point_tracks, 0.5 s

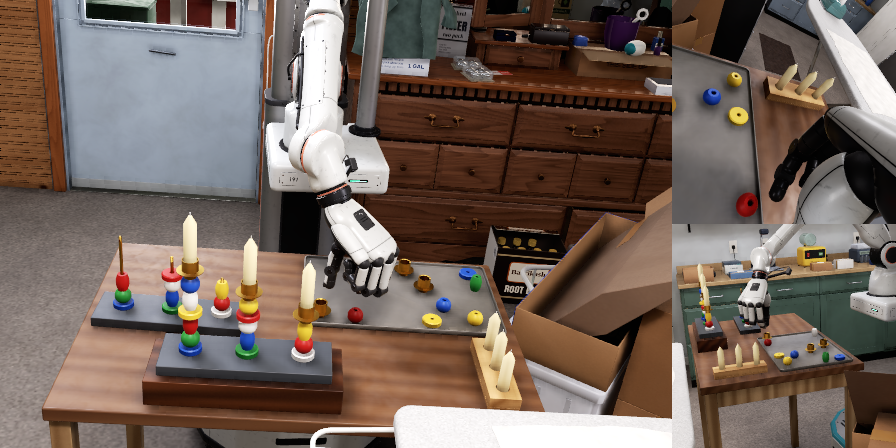R 48 134 1506, -15 86 48, 83 38 -42, 40, tips 15 -1 176, 29 59 165, 9 62 105, -14 57 94, -30 55 84. Camera 874, 8 -89 -45
0: (370.5, 239.2, 1.448)
1: (346.8, 286.0, 1.518)
2: (372.9, 298.9, 1.493)
3: (0.015, -0.001, 0.176)
4: (0.029, 0.059, 0.165)
5: (0.009, 0.062, 0.105)
6: (-0.014, 0.057, 0.094)
7: (-0.030, 0.055, 0.084)

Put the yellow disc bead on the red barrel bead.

0: (435.0, 245.9, 1.487)
1: (406.2, 296.2, 1.539)
2: (435.0, 306.4, 1.521)
3: (0.015, -0.002, 0.177)
4: (0.029, 0.058, 0.165)
7: (-0.030, 0.056, 0.085)
